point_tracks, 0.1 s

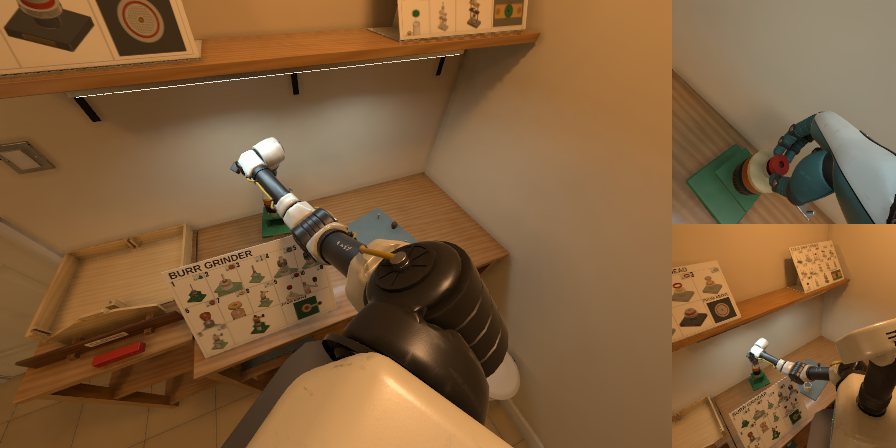R -261 -139 853, 0 66 75, -53 -63 56, 19, tips 15 30 124, 24 64 125, 7 63 125, -10 40 63, -21 40 57. Base. Head -55 49. Camera 772, 0 -66 -75
0: (258.3, 159.0, 0.763)
1: (268.2, 189.4, 0.842)
2: (264.5, 183.9, 0.864)
3: (0.015, 0.030, 0.124)
4: (0.024, 0.064, 0.125)
5: (0.007, 0.063, 0.125)
6: (-0.010, 0.040, 0.063)
7: (-0.021, 0.040, 0.057)
base: (0.000, 0.000, 0.000)
head: (-0.955, 0.847)

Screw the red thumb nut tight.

0: (258.1, 159.0, 0.763)
1: (266.1, 188.6, 0.845)
2: (266.4, 184.6, 0.861)
3: (0.017, 0.042, 0.121)
4: (0.023, 0.056, 0.124)
5: (0.006, 0.056, 0.123)
6: (-0.010, 0.040, 0.060)
7: (-0.020, 0.040, 0.055)
